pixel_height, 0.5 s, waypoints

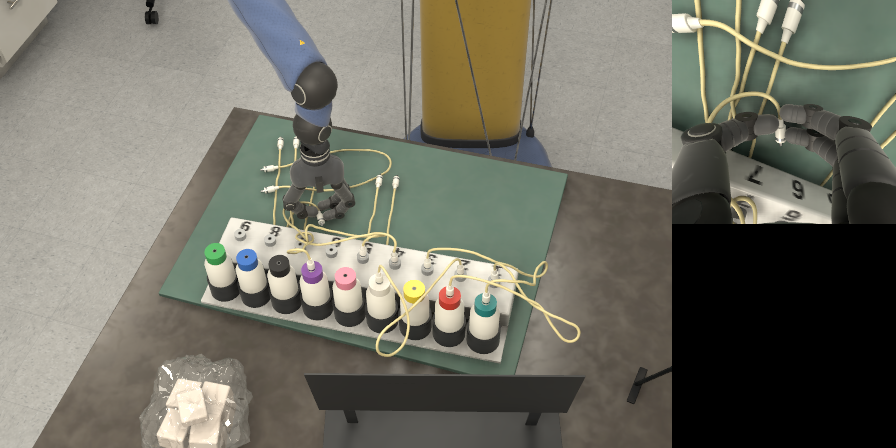R -157 1527 1305, -3 100 -1, 99 3 13, 3, tips 0 -18 158, 15 4 159, -15 12 160. Base. Camera 1548, -6 77 64, 100 8 0

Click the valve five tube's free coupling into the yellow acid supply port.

R319203053500500500497t500506498i500495499m500495499 B500500500
